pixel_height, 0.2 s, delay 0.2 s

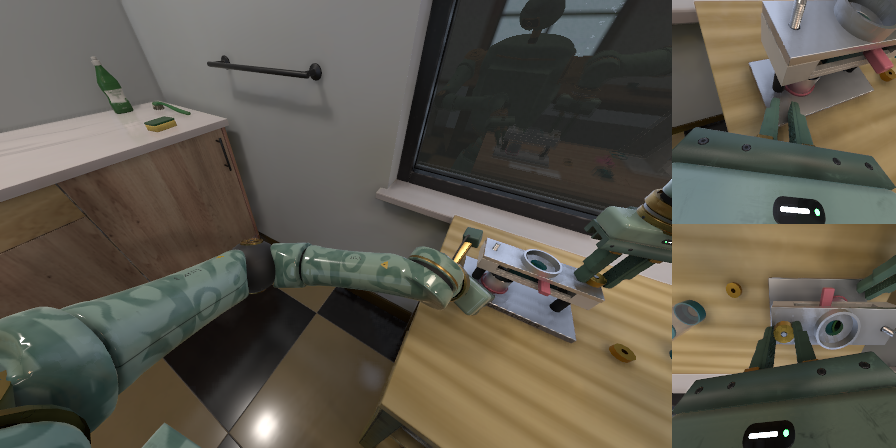R 436 315 222, -1 100 1, -95 -2 31, 25. L 283 407 269, 71 61 35, 46 -1 -89, 14. Base. Camera 438, 0 66 75, 100 0 0

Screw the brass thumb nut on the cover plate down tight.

R593273125499601503475 L468283027499500501500
